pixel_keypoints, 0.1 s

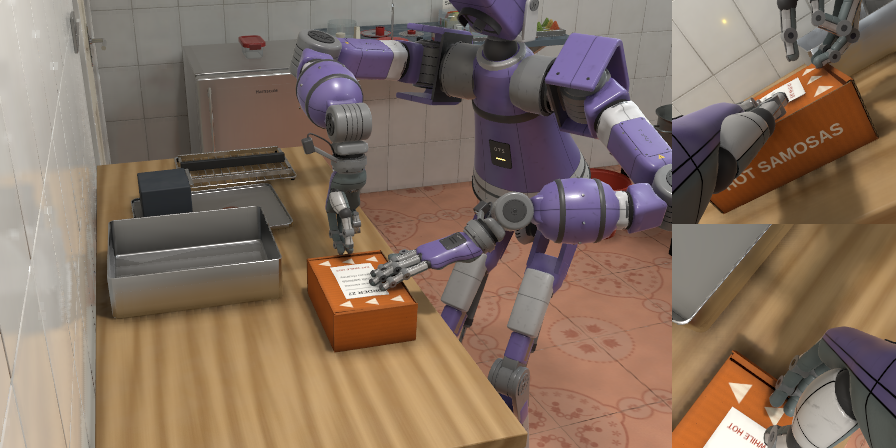R 20 37 1439, 17 95 -27, -22 30 93, 17, tips 15 31 124, 23 63 125, 6 63 125, -10 40 66. L 151 126 1426, -31 87 38, 89 14 43, 30, tips 55 -104 75, 27 -143 97, 4 -153 101, -18 -145 97. Base. Camera 752, 0 -90 -43

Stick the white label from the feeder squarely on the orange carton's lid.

R495421508510504502503517514t500489500i500511500m500511500r500500499 L606510496593597497573594499t500500499i500500500m500508510r499506505 B500500500
